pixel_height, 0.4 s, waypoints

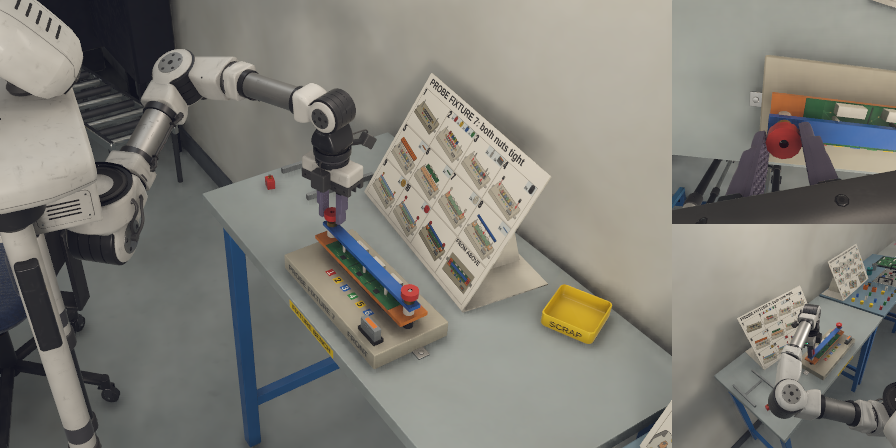R -8 977 1309, 0 100 0, 78 0 -62, 30. Base. Camera 1097, 0 61 79, 100 0 0

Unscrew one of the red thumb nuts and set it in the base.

R331211123500396500470
